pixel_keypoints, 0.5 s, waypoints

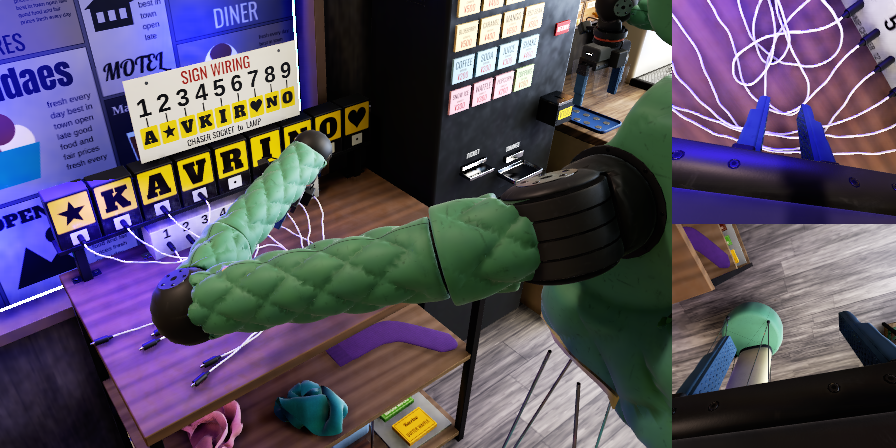R 608 -305 1399, 2 82 57, 85 -32 42, 110. L -132 -13 1412, -39 70 60, 21 -57 80, 30. Base. Camera 928, -2 -82 -57

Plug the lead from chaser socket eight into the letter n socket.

R769229500738314500775296500 L433476415412536406415555403
